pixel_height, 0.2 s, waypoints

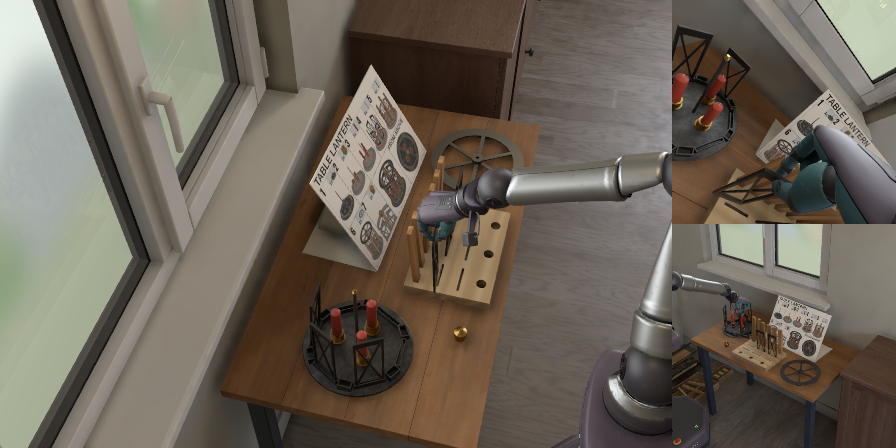R 132 1396 1125, 2 99 15, -95 -3 31, 0, tips 15 39 124, 17 53 125, 7 45 63, -10 43 56, -22 42 51. Base. Camera 1631, -4 77 64, 100 5 0

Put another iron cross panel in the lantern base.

R421259235500504501501t502511496i502489496m500500500r500500500l500500500 B500500500
